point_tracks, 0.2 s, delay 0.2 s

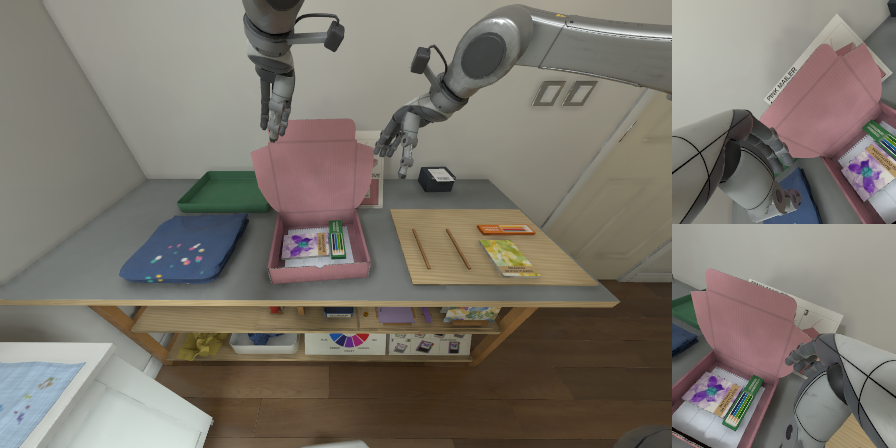R 114 -138 490, -33 80 51, -11 -57 82, 104, tips 8 -16 129, 25 118 132, 7 118 132, -11 119 128. L -118 -185 444, -25 79 56, 9 60 -80, 29, tips 15 -28 134, 25 -73 135, 6 -74 136, -11 -74 131. Base. Head -5 39. Camera 538, 0 -77 -63
0: (415.4, 100.7, 0.430)
1: (396.9, 170.2, 0.440)
2: (379.5, 151.1, 0.541)
3: (0.008, -0.016, 0.129)
4: (0.025, 0.118, 0.132)
5: (0.007, 0.118, 0.132)
6: (-0.011, 0.119, 0.128)
10: (282.9, 56.6, 0.377)
11: (273.8, 133.1, 0.424)
12: (276.9, 126.5, 0.464)
13: (0.015, -0.028, 0.134)
14: (0.025, -0.073, 0.135)
15: (0.006, -0.074, 0.136)
16: (-0.011, -0.074, 0.131)
base: (0.000, 0.000, 0.000)
head: (-0.081, 0.683)

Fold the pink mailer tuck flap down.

0: (407.4, 96.0, 0.471)
1: (390.4, 159.3, 0.483)
2: (375.7, 143.9, 0.581)
3: (0.009, -0.006, 0.134)
4: (0.025, 0.107, 0.135)
5: (0.007, 0.107, 0.135)
6: (-0.011, 0.108, 0.131)
10: (284.7, 52.7, 0.415)
11: (276.4, 122.9, 0.466)
12: (278.6, 118.4, 0.498)
13: (0.016, -0.033, 0.134)
14: (0.025, -0.069, 0.135)
15: (0.006, -0.069, 0.136)
16: (-0.011, -0.070, 0.131)
